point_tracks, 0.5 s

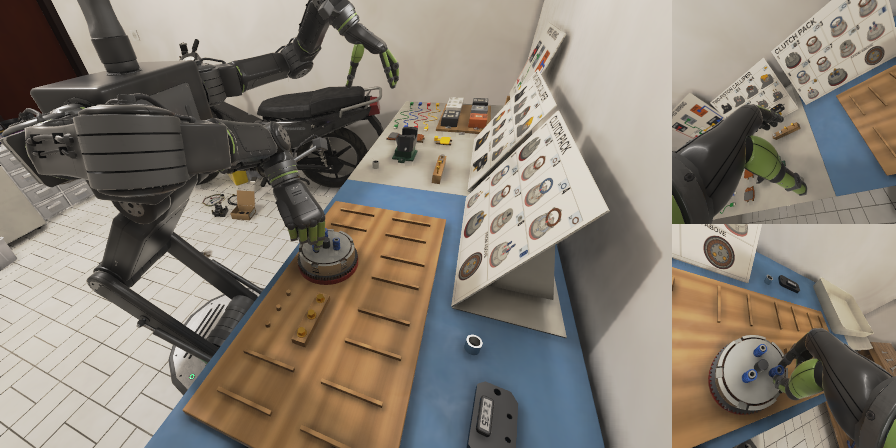R -47 40 640, 7 80 60, 53 48 -70, 3, tips 15 33 124, 16 57 125, 7 45 63, -10 42 56, -22 42 51. L 92 -374 801, 6 80 60, -97 -9 23, 96, tips 15 12 123, 21 -106 124, 4 -106 125, -13 -107 122, -28 -104 102. Base. Camera 505, -7 -80 -60
0: (305.2, 193.4, 0.569)
1: (310.2, 238.9, 0.649)
2: (315.4, 244.6, 0.632)
3: (0.015, 0.033, 0.124)
4: (0.016, 0.057, 0.125)
5: (0.007, 0.045, 0.063)
6: (-0.010, 0.042, 0.056)
7: (-0.022, 0.042, 0.051)
10: (369.9, 28.9, 0.729)
11: (348.3, 82.7, 0.814)
12: (391.7, 82.1, 0.787)
13: (0.015, 0.012, 0.123)
14: (0.021, -0.106, 0.124)
15: (0.004, -0.106, 0.125)
16: (-0.013, -0.107, 0.122)
17: (-0.028, -0.104, 0.102)
base: (0.000, 0.000, 0.000)

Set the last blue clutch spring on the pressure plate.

0: (305.4, 195.5, 0.571)
1: (310.7, 240.9, 0.650)
2: (315.2, 245.9, 0.636)
3: (0.016, 0.038, 0.123)
4: (0.017, 0.052, 0.124)
6: (-0.011, 0.042, 0.056)
7: (-0.021, 0.041, 0.051)
10: (369.8, 28.9, 0.728)
11: (348.2, 82.7, 0.814)
12: (391.7, 82.1, 0.787)
